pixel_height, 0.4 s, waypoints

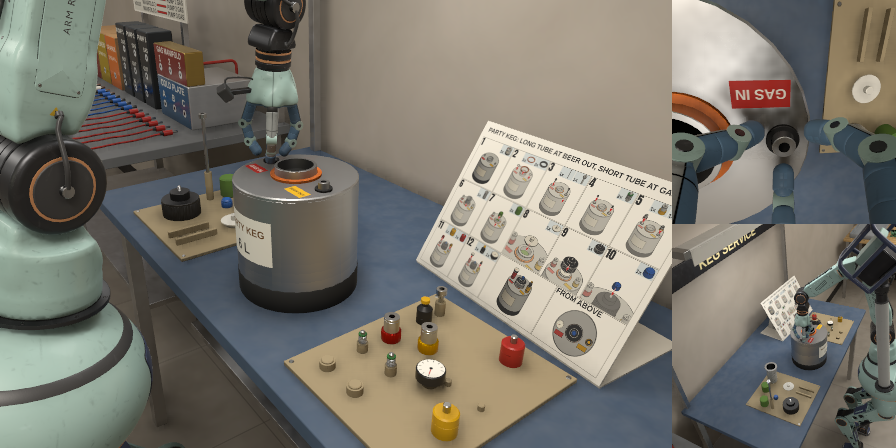R -116 333 996, -8 100 6, -11 -7 99, 37, tips 0 -26 147, 23 13 147, -23 13 147. Base. Camera 556, 0 43 90, 100 -1 0

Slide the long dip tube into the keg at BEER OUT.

R265136242500500500501t500500500i500500499m500501500 B500500500
